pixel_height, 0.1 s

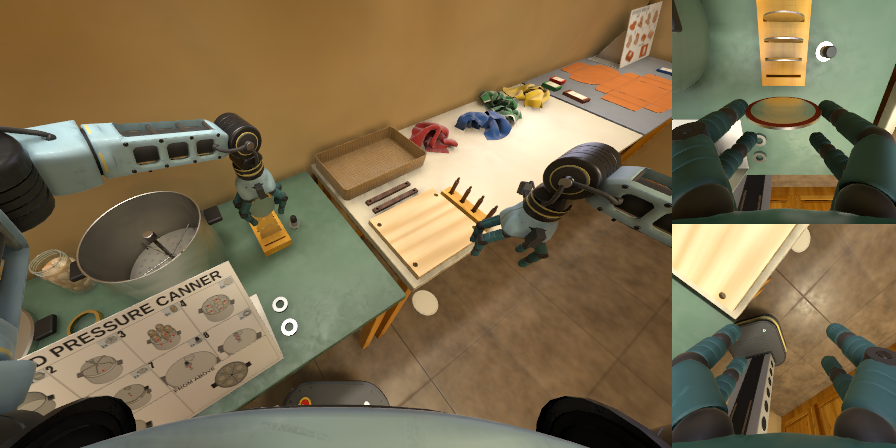R 354 460 275, -1 100 0, 96 1 -27, 79, tips 19 -48 131, 19 47 131, -19 47 131, -19 -47 131. L -185 488 410, 0 100 1, 85 -1 52, 65, tips 18 40 131, 19 -41 131, -19 -36 131, -19 35 131. Base. Head 0 53. Camera 684, 0 80 60, 100 0 0

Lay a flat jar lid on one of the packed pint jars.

R498249224500500500501t500500500i500500500m500500500r500500500 L259197244499500500485t500498500i500504500m500500500r500500500 B500500500 E499500
